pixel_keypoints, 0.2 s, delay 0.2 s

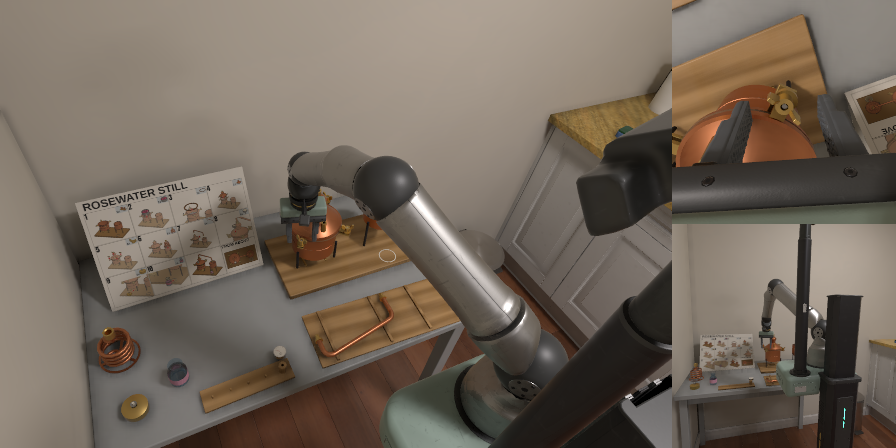R -89 33 1152, -8 71 70, -98 5 -17, 54. Base. Camera 1038, 9 -71 -70

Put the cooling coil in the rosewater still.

R462460477472513476444512478 B500500500
